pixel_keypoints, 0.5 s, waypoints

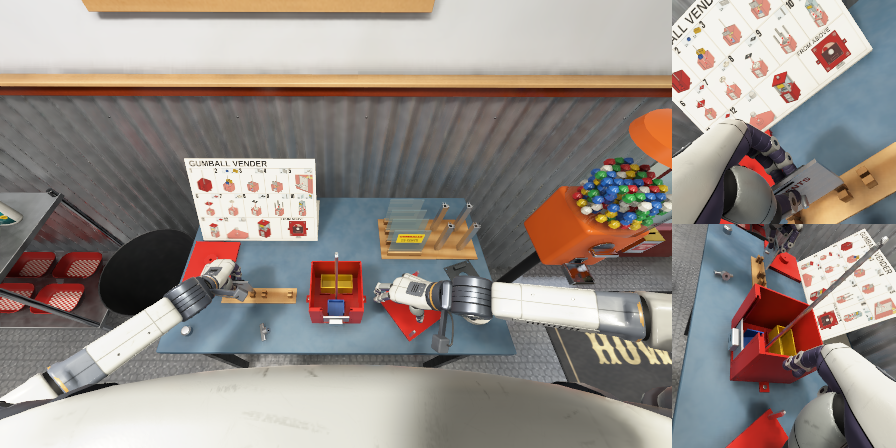R 160 214 693, 1 56 83, -86 -42 29, 96, tips 15 -11 123, 23 105 125, 6 105 125, -10 40 66, -21 39 59. L -299 173 796, 0 52 85, -1 85 -52, 10, tips 15 -35 124, 23 -60 125, 6 -60 125, -10 -40 59, -21 -40 54. Base. Head 0 56. Camera 866, 0 -56 -83

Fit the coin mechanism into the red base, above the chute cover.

R571598500i500500500m500500500r500500500l500500500 L409555385421588403423578398t501489496i499505498m499505498r499498498l500499498 E500500
